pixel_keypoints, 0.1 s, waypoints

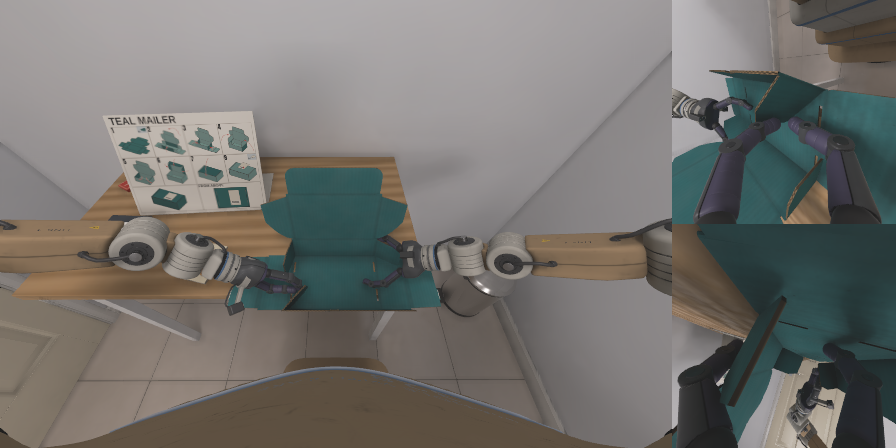R 91 102 614, -80 15 58, -12 91 -39, 92, tips 0 -55 146, 0 54 147. L -101 155 544, 75 41 53, -67 46 59, 8, tips 0 13 146, 0 -12 146. Base. Head 0 52. Camera 1435, 0 -62 -79

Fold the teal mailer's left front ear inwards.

R574557508533526513531596509t500500500i500520497 L422588487464611494472605486t500500500i500498500 B500500500 E500497
